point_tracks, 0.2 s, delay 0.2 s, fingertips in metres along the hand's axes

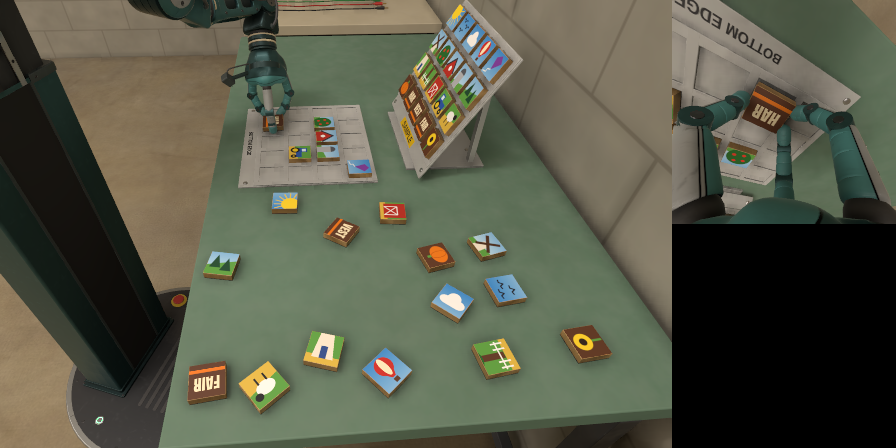R -150 -262 1032, 3 69 73, -9 -72 69, 41, tips 0 -52 154, 15 9 151, -15 9 151. Base. Camera 1378, 1 -72 -69
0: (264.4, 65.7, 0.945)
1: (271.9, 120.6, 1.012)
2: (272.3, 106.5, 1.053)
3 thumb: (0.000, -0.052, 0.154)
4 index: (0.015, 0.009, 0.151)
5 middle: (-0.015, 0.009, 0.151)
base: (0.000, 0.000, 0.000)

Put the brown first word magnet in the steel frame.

0: (264.0, 67.4, 0.948)
1: (271.6, 120.2, 1.019)
2: (271.8, 109.5, 1.051)
3 thumb: (0.000, -0.047, 0.154)
4 index: (0.014, 0.008, 0.151)
5 middle: (-0.014, 0.008, 0.151)
